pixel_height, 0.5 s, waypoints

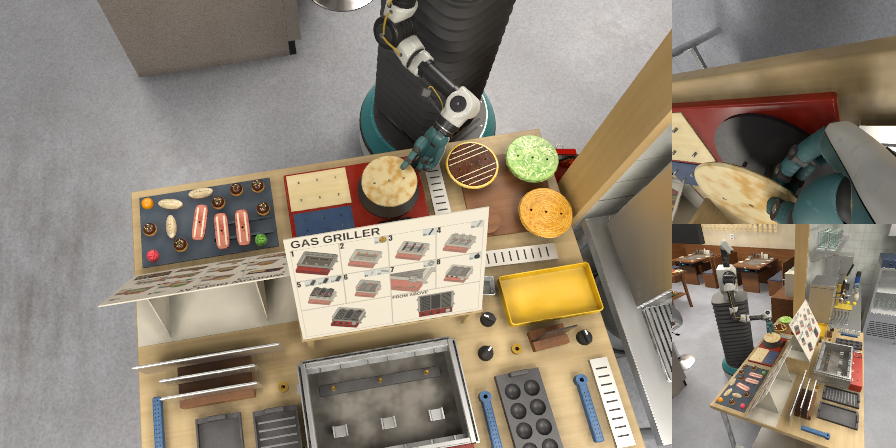R 152 1462 746, -69 0 -72, -2 100 2, 0, tips 15 38 124, 23 53 124, 7 53 124, -10 43 56, -22 41 51. Base. Camera 1538, -2 93 37, 100 2 0

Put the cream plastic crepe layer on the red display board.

R403168070t501517493i499494498m499495498r500500500l501500501 B499500500
